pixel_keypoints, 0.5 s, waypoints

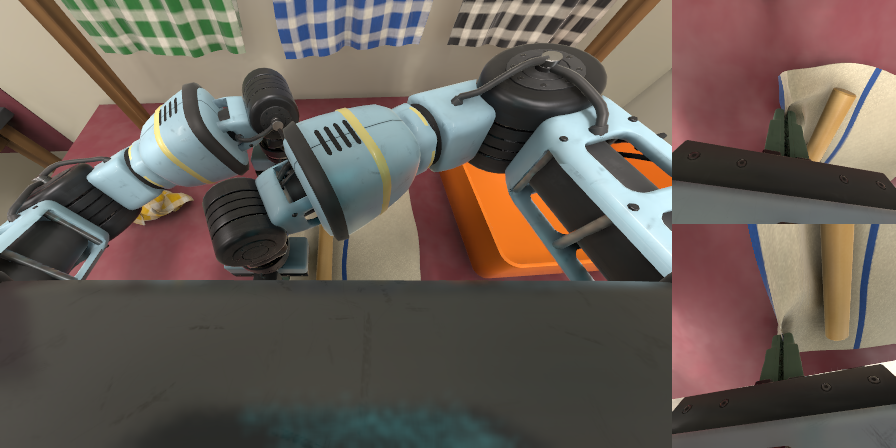R -100 94 419, -2 46 89, 100 0 3, 2. L -95 -76 507, -1 45 89, 100 0 1, 2. Base. Head 0 63. Camera 1276, 0 -45 -89

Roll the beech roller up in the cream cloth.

R457529424453567438469568444 L471373438478438453464437448 B500500500
